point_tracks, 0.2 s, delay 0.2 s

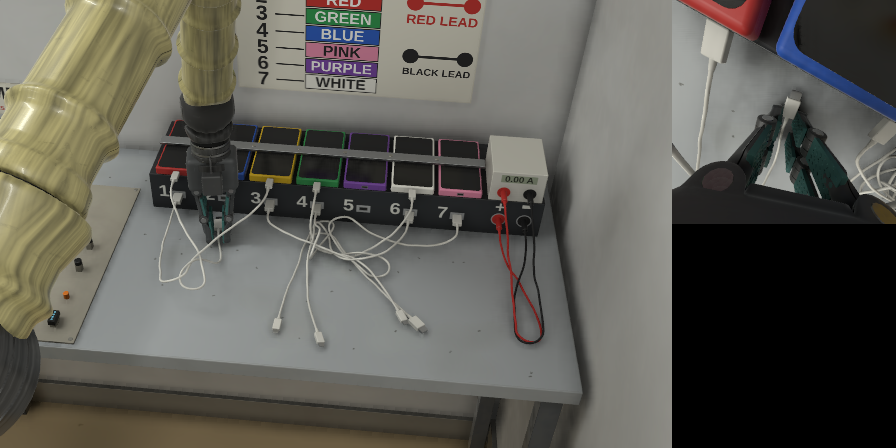R -203 5 1467, -1 82 57, 100 -5 8, 15. Base. Camera 974, 3 -77 -64
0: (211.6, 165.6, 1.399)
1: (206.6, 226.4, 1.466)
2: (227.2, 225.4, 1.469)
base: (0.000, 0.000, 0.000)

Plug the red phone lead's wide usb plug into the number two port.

0: (212.3, 150.0, 1.389)
1: (211.0, 211.9, 1.455)
2: (222.8, 212.1, 1.455)
